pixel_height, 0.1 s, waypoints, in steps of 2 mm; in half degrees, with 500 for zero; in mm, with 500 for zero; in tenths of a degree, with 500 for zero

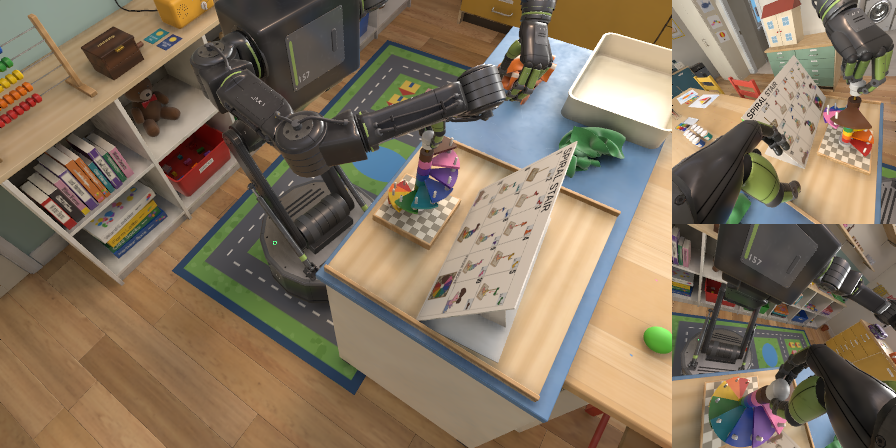R 158 658 638, 0 100 0, -27 0 96, 24, tips 15 25 125, 24 65 126, 6 64 125, -10 43 56, -22 42 51. L 346 661 783, -33 94 -8, -22 0 98, 46, tips 15 -16 124, 24 -77 125, 7 -77 125, -10 -40 66, -21 -39 60. Base. Camera 1713, -5 84 54, 100 6 0

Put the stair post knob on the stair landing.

R428138523500501500485t501514496i499492498m500496499r500499501l501499500 L505086526500499499501t500500500r500501499l500501499 B500500500
